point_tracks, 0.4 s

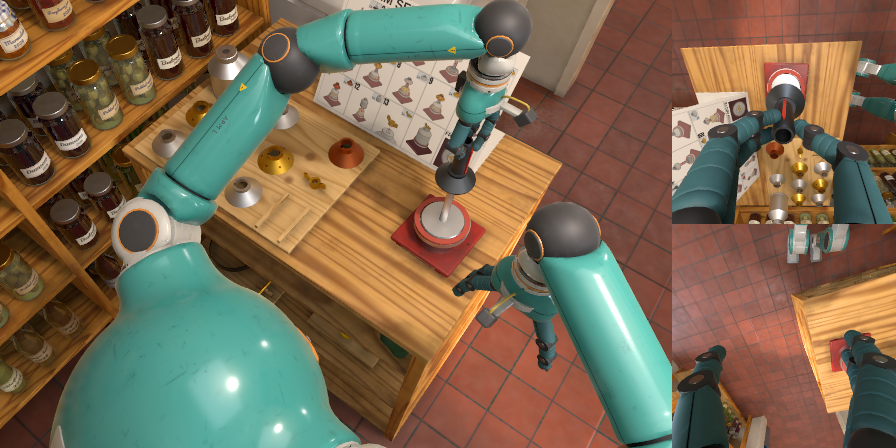R 233 135 785, 0 52 85, -64 -66 40, 126, tips 0 -75 146, 12 74 147, -12 74 147. L 214 -130 920, 1 51 86, -66 65 -37, 14, tips 0 18 145, 12 -11 146, -12 -15 147. Base. Camera 1814, 0 -52 -85
0: (528.3, 283.0, 0.683)
1: (544.2, 359.9, 0.756)
2: (464.3, 283.6, 0.815)
3: (0.000, -0.075, 0.146)
4: (0.012, 0.074, 0.147)
5: (-0.012, 0.074, 0.147)
10: (481.9, 91.4, 0.817)
11: (459.9, 149.8, 0.914)
12: (472.0, 137.4, 0.927)
13: (0.000, 0.018, 0.145)
14: (0.012, -0.011, 0.146)
15: (-0.012, -0.015, 0.147)
base: (0.000, 0.000, 0.000)

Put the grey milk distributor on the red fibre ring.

0: (528.0, 282.9, 0.683)
1: (544.0, 359.7, 0.756)
2: (464.1, 283.5, 0.815)
10: (478.3, 104.1, 0.839)
11: (459.8, 157.2, 0.938)
12: (466.7, 150.0, 0.946)
13: (0.000, 0.003, 0.139)
14: (0.012, -0.003, 0.143)
15: (-0.012, 0.000, 0.141)
